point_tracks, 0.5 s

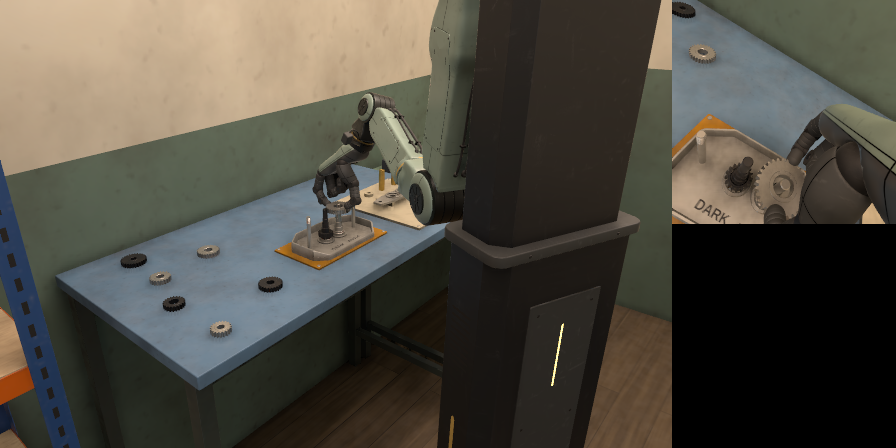R 5 -40 1365, 7 98 18, -74 -7 67, 31, tips 21 22 135, 22 89 133, 8 54 75, -13 52 67. Base. Camera 593, -2 -91 -40
0: (333.7, 158.3, 1.343)
1: (344.7, 207.2, 1.348)
2: (329.5, 206.2, 1.382)
3: (0.021, 0.022, 0.135)
4: (0.022, 0.089, 0.133)
5: (0.008, 0.054, 0.075)
6: (-0.013, 0.052, 0.067)
base: (0.000, 0.000, 0.000)

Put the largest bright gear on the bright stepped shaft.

0: (334.2, 173.7, 1.359)
1: (342.7, 221.8, 1.368)
2: (332.2, 220.8, 1.392)
3: (0.023, 0.042, 0.128)
4: (0.024, 0.073, 0.129)
base: (0.000, 0.000, -0.001)
